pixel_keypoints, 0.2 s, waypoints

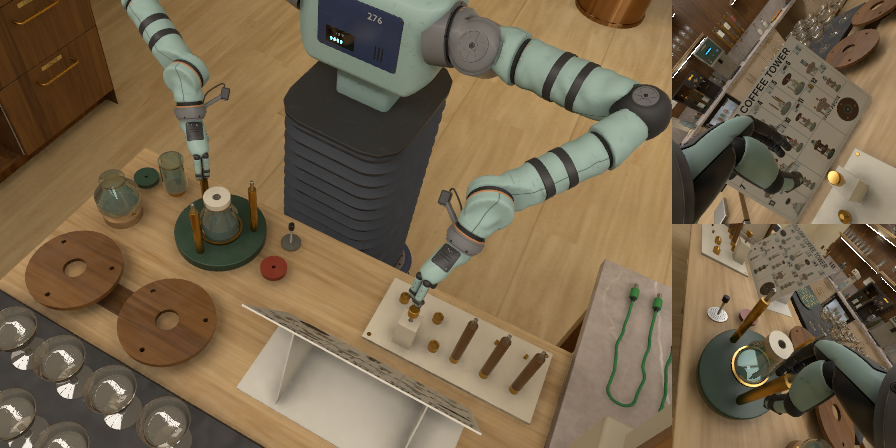R -292 -123 1289, -8 60 80, 18 80 -58, 28, tips 11 18 105, 18 58 105, 3 58 105. L 159 118 1044, -8 61 79, 69 -54 49, 30, tips 10 -18 104, 17 -61 106, 3 -61 105. Base. Camera 1115, 8 -61 -79

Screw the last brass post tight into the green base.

R361356499363406495371424502t501503500i500500500m500500500 L602542500597585501578613499t500500500m501500501 B500500500
